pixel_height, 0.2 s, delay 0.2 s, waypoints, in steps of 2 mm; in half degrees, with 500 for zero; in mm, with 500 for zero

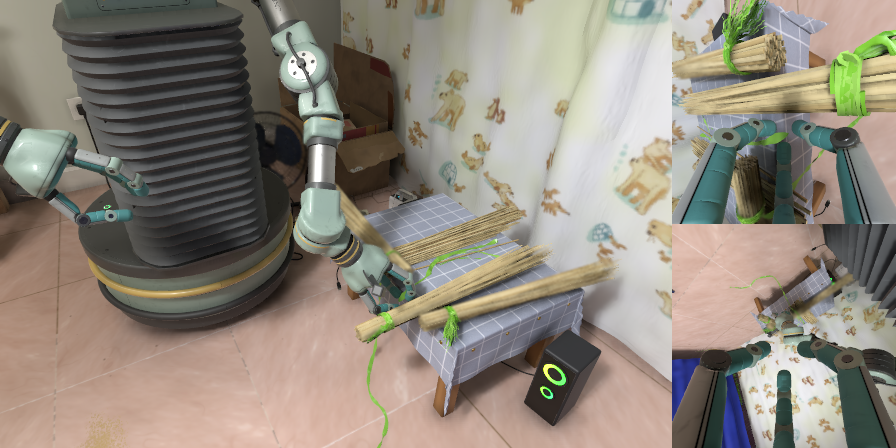R -304 305 533, 73 64 24, 37 -67 65, 36, tips 0 -26 147, 22 13 147, -22 13 147. L 116 590 613, 64 76 3, -50 46 -73, 22, tips 0 19 146, 16 -9 146, -17 -10 146. Camera 834, -1 56 83, 100 2 0

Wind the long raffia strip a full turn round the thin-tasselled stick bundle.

R130196264500500500501t500500500i500500500m500500500 L398298122500500500498t500519500i489507498m511506499
